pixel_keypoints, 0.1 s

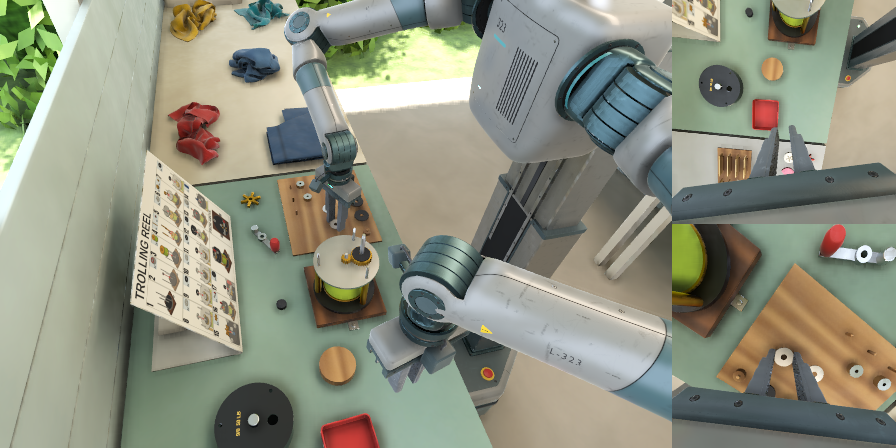R 0 -6 1160, -3 67 74, -67 -57 48, 32. L 102 229 618, -3 67 74, 88 -33 33, 19. Base. Camera 874, 3 -67 -74

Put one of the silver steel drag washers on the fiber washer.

R501437472502488481498482468 L581671500577718500556735500 B500500500
